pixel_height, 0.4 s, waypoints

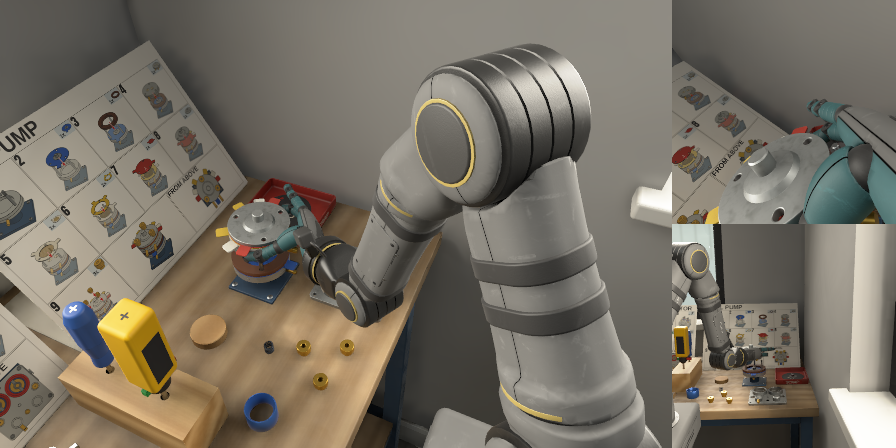R -127 512 532, -94 22 26, 28 5 96, 81, tips -2 -8 99, 22 120 82, 2 86 105. Base. Camera 638, -2 69 72, 100 3 0

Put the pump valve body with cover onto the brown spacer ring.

R252220125500513500500t502512503i500501499m501484500 B500500500
